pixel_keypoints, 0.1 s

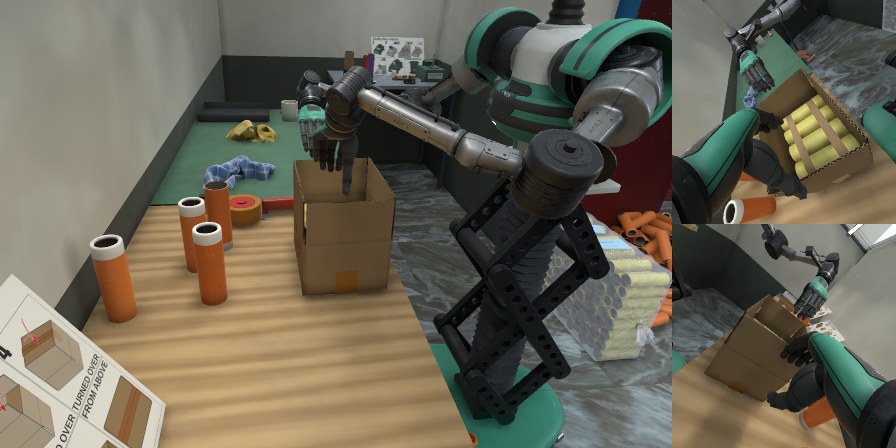R -39 -182 1174, 3 99 10, 18 9 -98, 57, tips 15 11 125, 21 83 126, 4 83 125, -13 83 122, -27 85 109. L 10 -95 907, -5 87 49, 17 49 -86, 96, tips 15 12 123, 21 -105 124, 4 -106 126, -13 -106 122, -28 -104 103. Base. Camera 599, 4 -88 -47

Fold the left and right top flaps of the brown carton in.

R481335496481406493484404499t500500500i500500500r500500500l500500500 L505355491506460509497417501t500500500i500500500m500500500r500500500l500499500 B500500500
